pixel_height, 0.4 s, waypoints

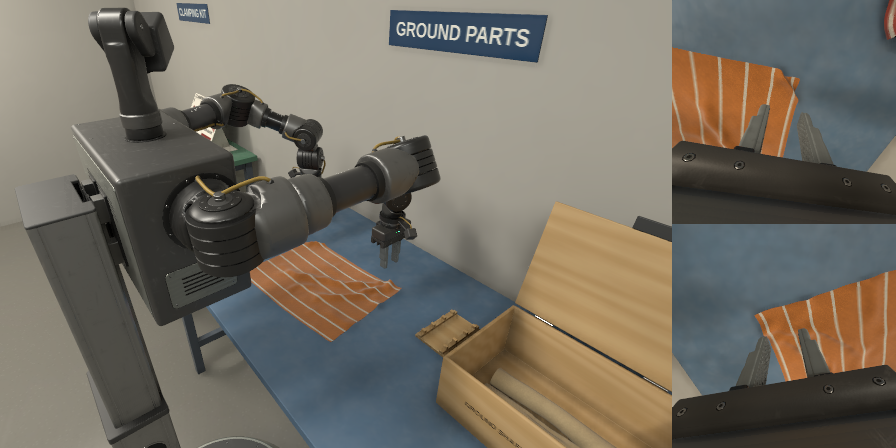R 144 670 964, -1 100 0, -76 -1 -65, 35. L -90 672 1250, -1 100 0, 79 1 61, 35. Base. Camera 803, -1 49 87, 100 1 0

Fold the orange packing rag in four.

R389273060501492500493 L319232059501498500493 B500500500
